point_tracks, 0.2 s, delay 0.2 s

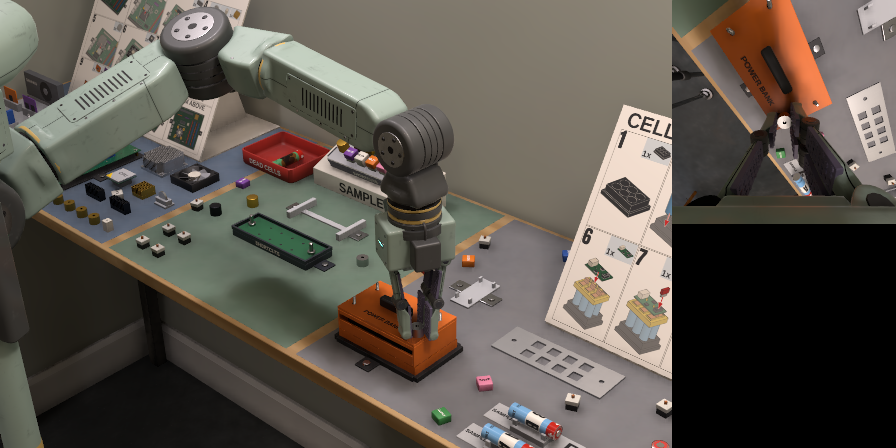R 99 120 1377, 5 87 49, 96 -18 22, 16. Base. Camera 856, -5 -87 -49
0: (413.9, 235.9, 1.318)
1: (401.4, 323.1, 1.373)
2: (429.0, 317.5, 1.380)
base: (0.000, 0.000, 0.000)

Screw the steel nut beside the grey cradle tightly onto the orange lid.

0: (413.9, 235.9, 1.318)
1: (404.1, 321.1, 1.376)
2: (426.5, 319.5, 1.377)
